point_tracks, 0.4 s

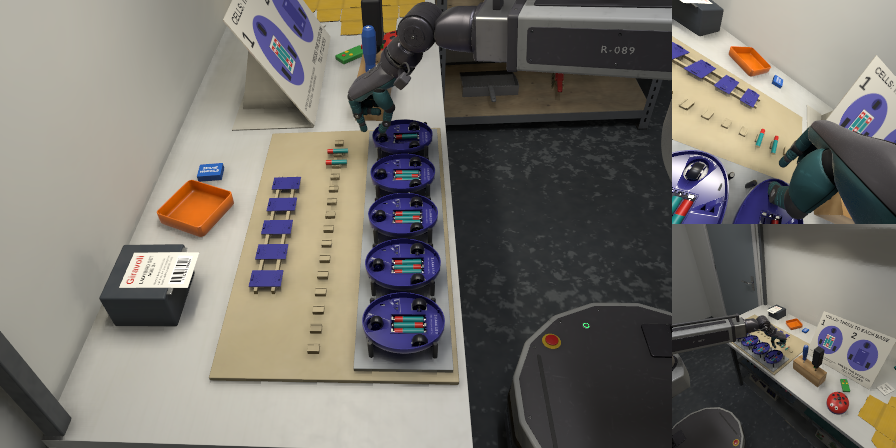R 72 -193 1188, 17 72 67, -93 -11 36, 8, tips 15 28 122, 15 67 123, 6 36 87, -9 31 79, -18 32 70. Base. Camera 778, -10 -72 -69
0: (362.9, 71.5, 1.107)
1: (378.4, 125.8, 1.182)
2: (364.9, 125.0, 1.193)
3: (0.015, 0.028, 0.122)
4: (0.015, 0.067, 0.123)
5: (0.006, 0.036, 0.087)
6: (-0.009, 0.031, 0.079)
7: (-0.018, 0.032, 0.070)
base: (0.000, 0.000, 0.000)

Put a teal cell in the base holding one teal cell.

0: (343.2, 78.9, 1.108)
1: (357.8, 129.0, 1.195)
2: (344.8, 133.8, 1.190)
4: (0.015, 0.066, 0.123)
6: (-0.009, 0.032, 0.078)
7: (-0.017, 0.032, 0.070)
